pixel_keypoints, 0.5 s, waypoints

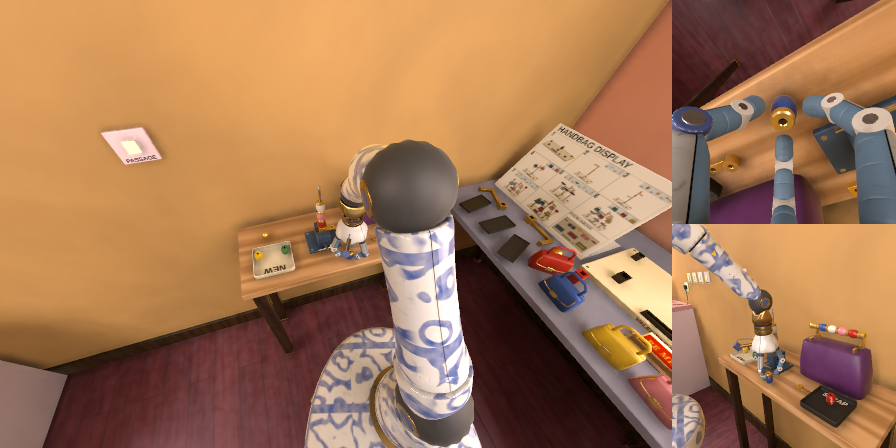R 44 85 767, 0 65 76, -74 -51 44, 38, tips 0 -27 146, 23 14 146, -24 14 147. Camera 675, 0 -66 -76

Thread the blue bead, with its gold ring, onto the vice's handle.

R516503500519546504507532498t500505500i496498500m505497500
